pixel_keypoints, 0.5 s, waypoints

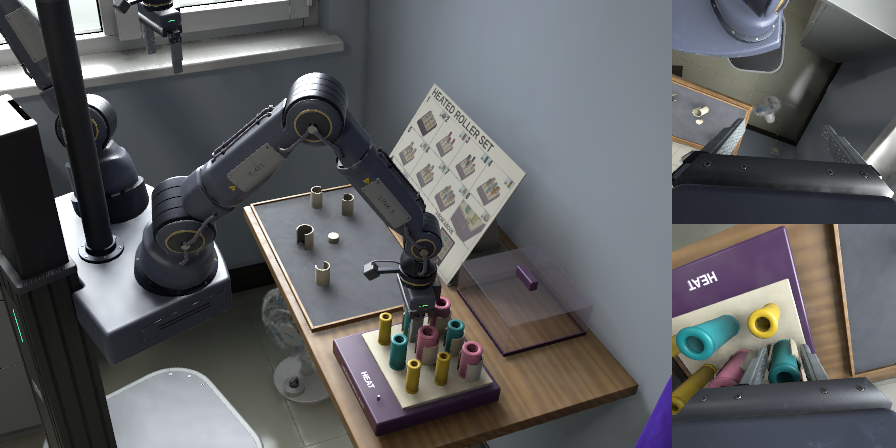R 147 199 1557, -2 80 60, -15 -60 79, 46. L -384 -371 1792, -2 80 60, -62 -48 62, 110. Base. Camera 1161, 2 -80 -60

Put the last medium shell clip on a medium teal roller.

R579534475578625476571590477 L323174500 B500500500
